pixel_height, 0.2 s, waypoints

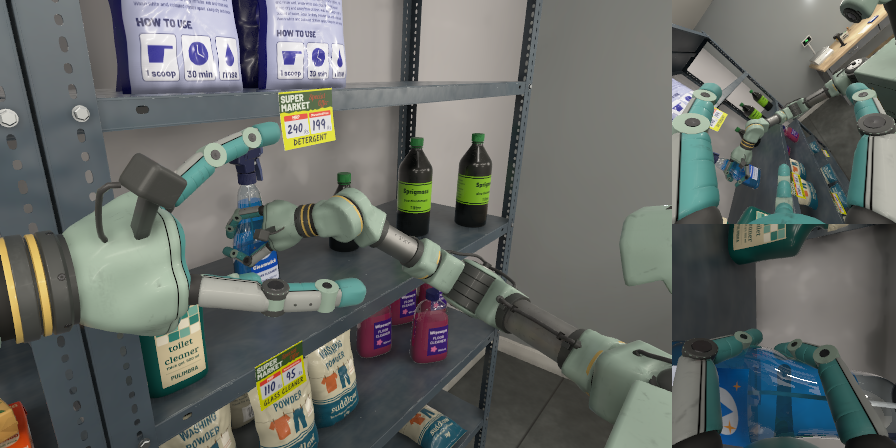R -204 282 782, -94 23 27, -1 -78 63, 30, tips 0 -36 144, 1 -5 137, -24 14 140. L -45 122 327, 76 7 64, 62 21 -76, 142, tips 0 82 147, 71 -41 147, -71 -41 147. Camera 424, 0 32 95, 100 1 0

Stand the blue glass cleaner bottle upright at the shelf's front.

R251229142500502499485t500517495i486497489m517490495 L281236302500500500500
